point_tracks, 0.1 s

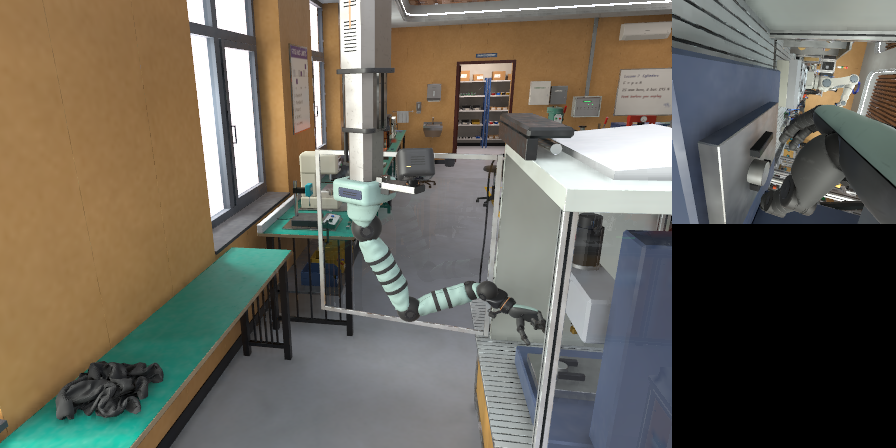R 709 406 1608, 17 78 -61, 99 -12 11, 67, tips 15 6 124, 24 88 125, 5 88 125, -11 40 66, -27 37 60. Base. Camera 1825, -3 -95 -30
0: (523.4, 308.5, 1.680)
1: (525.9, 341.0, 1.603)
2: (549.2, 337.2, 1.613)
3: (0.015, 0.006, 0.124)
4: (0.024, 0.088, 0.125)
5: (0.005, 0.088, 0.125)
6: (-0.011, 0.040, 0.066)
7: (-0.027, 0.037, 0.060)
base: (0.000, 0.000, 0.000)

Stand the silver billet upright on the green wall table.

0: (529.8, 311.4, 1.678)
1: (531.9, 343.7, 1.599)
2: (555.0, 340.9, 1.611)
3: (0.015, 0.005, 0.124)
6: (-0.012, 0.040, 0.066)
7: (-0.027, 0.038, 0.059)
